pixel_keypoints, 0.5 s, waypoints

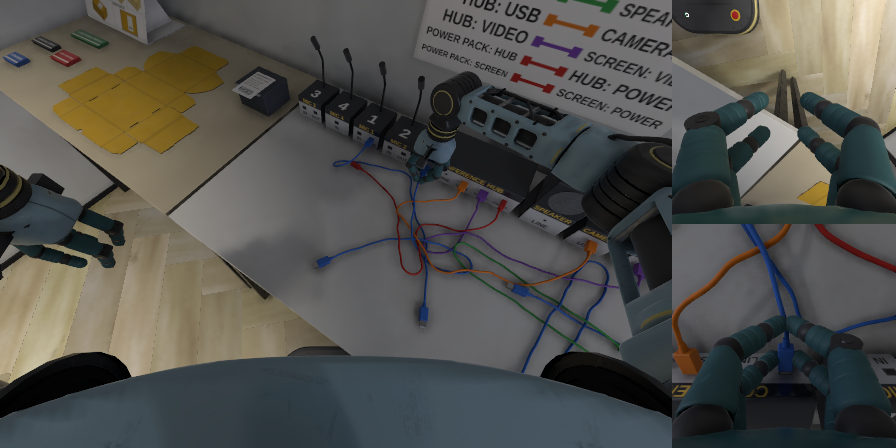R 224 -129 683, 1 48 87, -83 -48 28, 0, tips 19 -4 131, 19 8 132, -19 14 131, -19 -11 131. L -368 41 410, 0 50 87, -100 0 0, 27, tips 18 22 131, 19 -21 131, -19 -21 131, -19 21 131. Base. Head 0 60. Camera 568, 0 -50 -87

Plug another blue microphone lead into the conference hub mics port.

R602367508591422507584417507t500533475i500455458m500455463r500544461 L184472503248537502278537502t500500500i500500500m500500500r500500500 B500500501 E500499
